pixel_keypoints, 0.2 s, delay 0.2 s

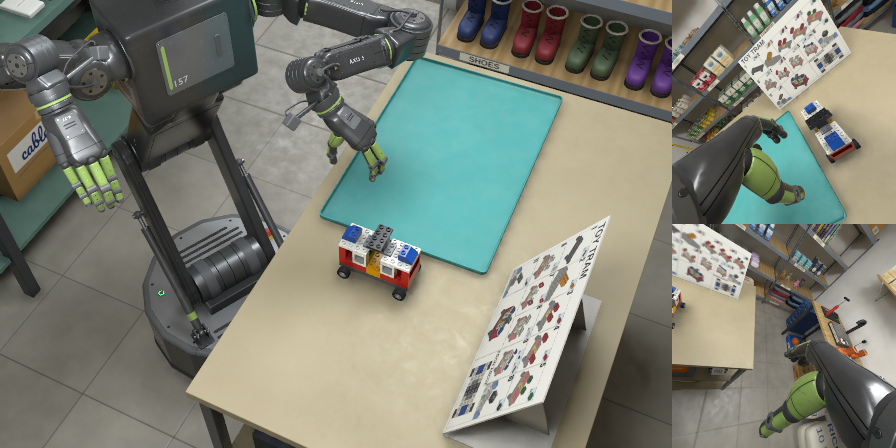R -399 -79 1431, 3 62 78, 58 63 -52, 96, tips 15 -12 123, 21 106 124, 4 106 125, -13 107 122, -28 104 102. L 37 -118 1726, 3 62 79, -90 -33 29, 76, tips 15 -1 124, 24 -92 125, 7 -92 125, -10 -40 66, -21 -39 59. Base. Camera 2323, -3 -62 -78

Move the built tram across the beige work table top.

done
